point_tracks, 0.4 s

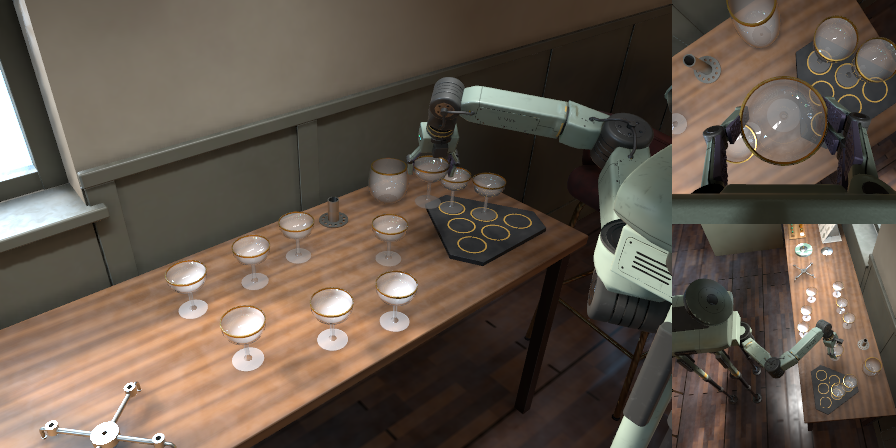R 239 -140 1434, -1 53 85, 100 -4 3, 88. Base. Camera 900, -1 -84 -55
0: (437.1, 136.1, 1.332)
1: (408.3, 168.2, 1.432)
2: (450.6, 166.7, 1.435)
base: (0.000, 0.000, 0.000)

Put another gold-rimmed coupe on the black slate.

0: (456.5, 145.3, 1.394)
1: (433.8, 173.0, 1.505)
2: (473.1, 176.4, 1.485)
